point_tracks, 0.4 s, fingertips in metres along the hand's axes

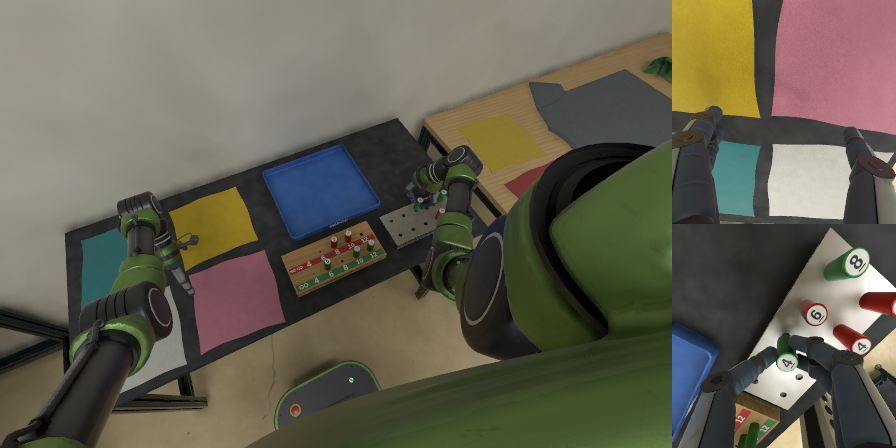R 276 -75 1037, 0 50 86, 90 38 -22, 12, tips 0 -15 145, 12 13 146, -12 15 146. L -445 133 917, 0 50 86, 43 78 -45, 126, tips 0 75 145, 12 -74 147, -12 -74 147. Base. Camera 945, 0 -50 -86
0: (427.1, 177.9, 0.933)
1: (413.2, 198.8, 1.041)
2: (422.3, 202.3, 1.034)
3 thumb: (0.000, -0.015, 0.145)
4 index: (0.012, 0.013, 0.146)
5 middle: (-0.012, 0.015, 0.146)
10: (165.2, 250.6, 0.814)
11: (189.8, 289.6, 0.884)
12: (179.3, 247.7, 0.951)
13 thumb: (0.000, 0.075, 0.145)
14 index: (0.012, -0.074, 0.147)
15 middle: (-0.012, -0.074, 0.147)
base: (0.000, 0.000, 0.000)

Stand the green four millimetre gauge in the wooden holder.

0: (431.5, 167.7, 0.892)
1: (418.3, 191.2, 0.998)
2: (424.3, 193.4, 0.994)
3 thumb: (0.000, -0.002, 0.140)
4 index: (0.012, 0.002, 0.142)
5 middle: (-0.012, 0.005, 0.143)
10: (165.1, 250.7, 0.814)
11: (189.8, 289.7, 0.884)
12: (179.3, 247.7, 0.950)
